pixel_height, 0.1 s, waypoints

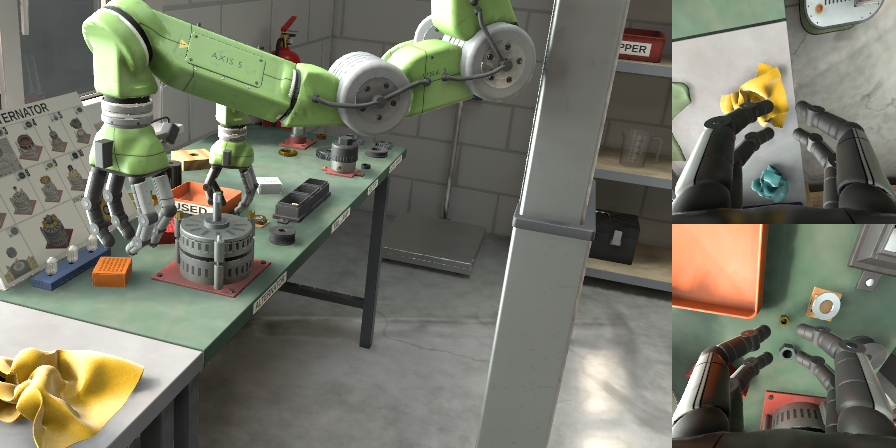R -190 559 1541, 0 100 0, 99 0 -11, 27, tips 18 -22 146, 18 21 147, -18 21 146, -18 -22 147. L -235 373 878, 0 100 0, 88 0 -47, 23, tips 18 20 147, 18 -20 147, -18 -19 147, -18 19 147. Base. Camera 614, 3 36 93, 100 -8 0

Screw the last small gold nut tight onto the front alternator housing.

R229216024499501500499t500500500i500500500m500499500r500500500 L129236241500500500501t500500500i500500500m500501500r500500500 B500500500
